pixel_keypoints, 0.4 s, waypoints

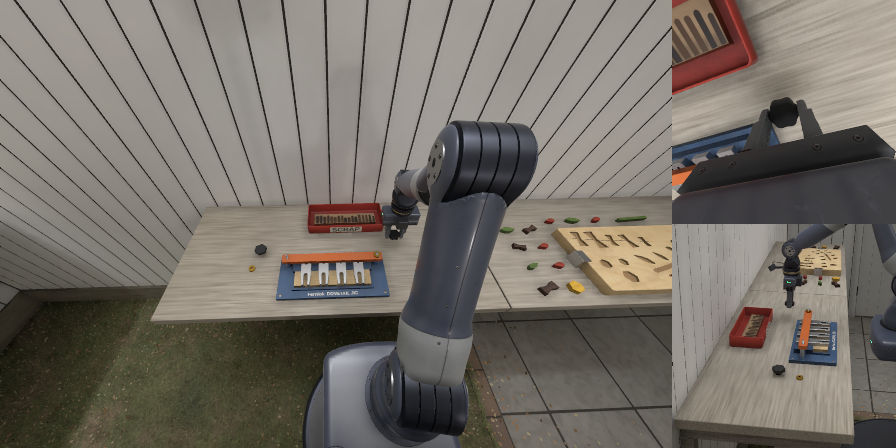R 202 36 778, 1 66 75, 100 -2 1, 38. Base. Camera 673, 0 -66 -75

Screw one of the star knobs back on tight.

R552488395542525408549527405 B500500500
